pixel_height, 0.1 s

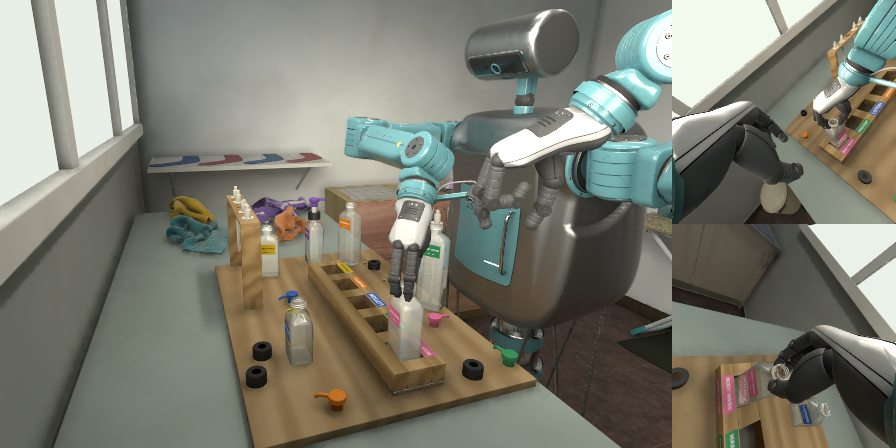R 116 282 615, -4 100 -2, -43 -3 -90, 17, tips 16 30 124, 24 63 125, 6 61 125. L 212 135 495, -1 98 21, 100 0 3, 25, tips 15 -19 124, 15 -74 125, 7 -44 74. Base. Camera 447, 0 28 96, 100 -2 0

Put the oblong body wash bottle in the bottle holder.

R405287164500500500498t500499500i500500500 L508218312500500500499t500500500i500500500m500500499 B500500500
